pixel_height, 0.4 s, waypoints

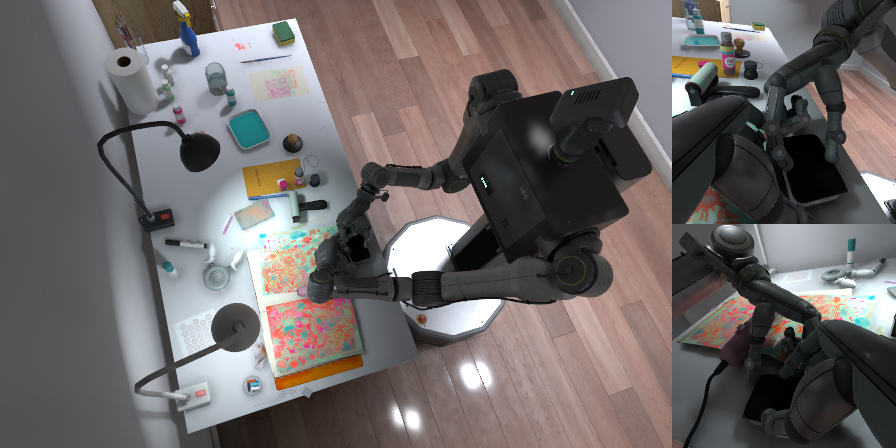R 193 1464 519, 25 70 -67, -94 1 -34, 29, tips 20 22 148, 20 86 149, 7 53 75, -12 52 66, -26 49 60. L 167 1479 505, 61 75 25, 37 0 -93, 70, tips 17 4 148, 17 -115 149, 8 -52 87, -12 -49 74, -25 -47 67. Camera 1497, 8 92 38, 100 -8 0

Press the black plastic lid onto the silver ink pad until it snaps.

R356245042500501499485t500522496i501482496m500500501r500500501l501500500 L345250027500500499503t501502500i501498500m500500501r499500503l500500507
